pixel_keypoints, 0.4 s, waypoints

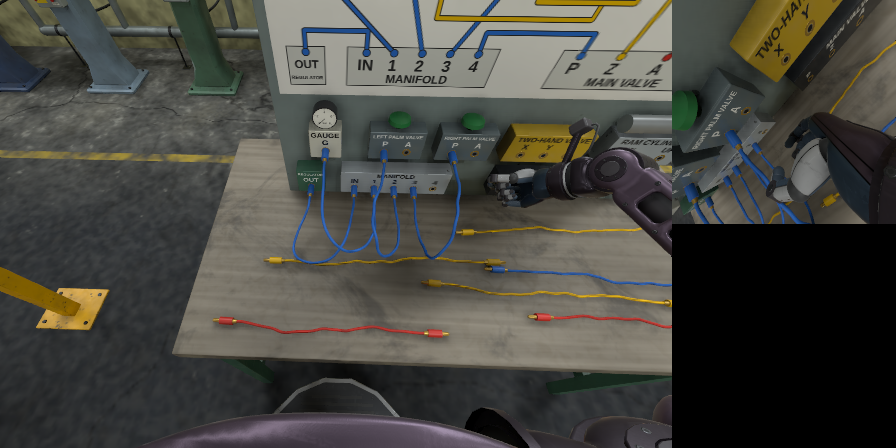R 303 -83 596, -89 -4 46, 45 12 89, 17, tips 14 19 91, 14 60 91, 5 36 62, -9 34 56, -18 32 51. Base. Head 2 56. Camera 1447, 0 -56 -83

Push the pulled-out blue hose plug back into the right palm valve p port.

R722440569654463569654456571t501499499i500500500m500500501r500500500l501500501 B500500500
